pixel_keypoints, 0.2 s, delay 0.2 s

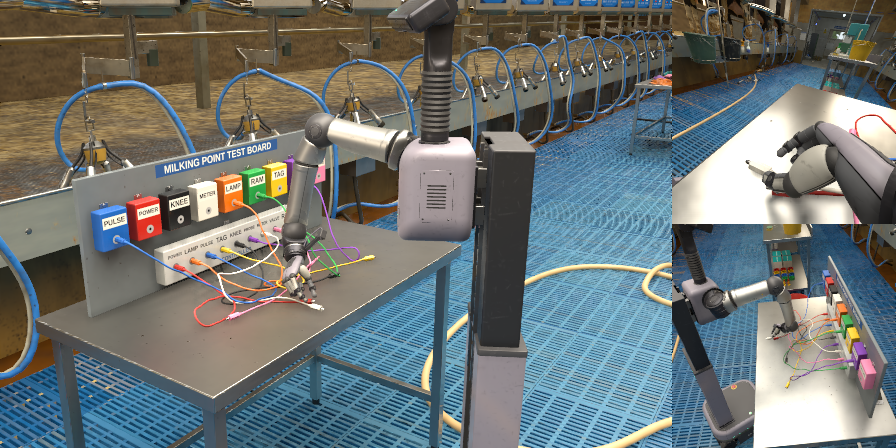R -71 188 1740, 52 85 -11, -57 25 -78, 14, tips 13 21 104, 13 57 105, 5 36 62, -8 34 55. Base. Camera 1530, 0 -95 -30

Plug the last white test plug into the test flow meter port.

R454556499480612495475615501t501514497i501486497m500500498r500500499 B500500500
